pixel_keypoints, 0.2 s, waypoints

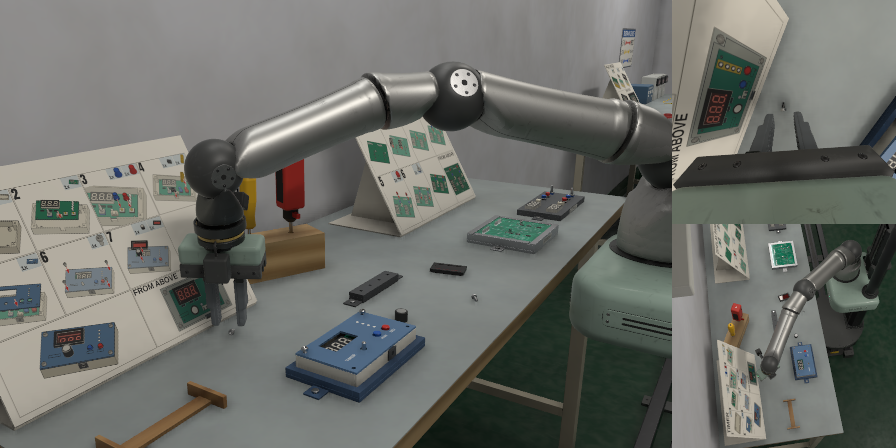R -154 132 927, 1 91 41, 100 2 -7, 26. Base. Camera 422, 0 -96 -28

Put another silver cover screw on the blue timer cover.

R387538506378648506409649505 B500500500
